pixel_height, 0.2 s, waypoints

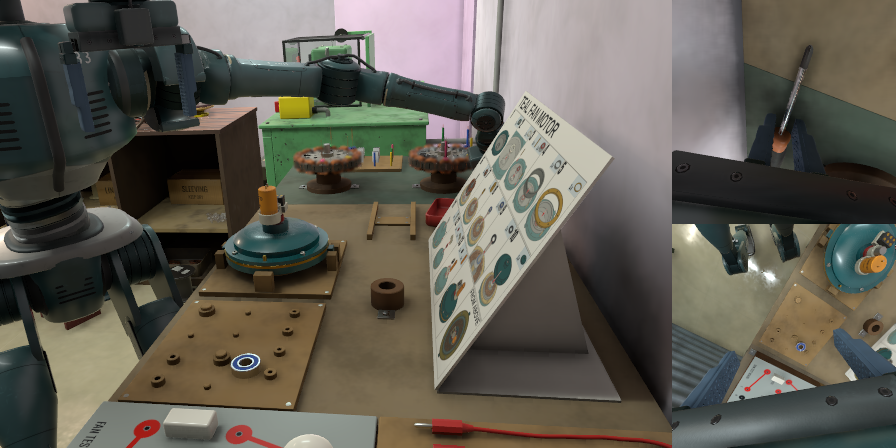R -236 97 640, 0 100 0, 80 0 60, 110. L 350 375 1132, 31 88 36, -95 27 16, 20. Base. Camera 386, -2 36 93, 100 5 0

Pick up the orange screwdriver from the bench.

R140112289 L503187012500500500482 B500500500
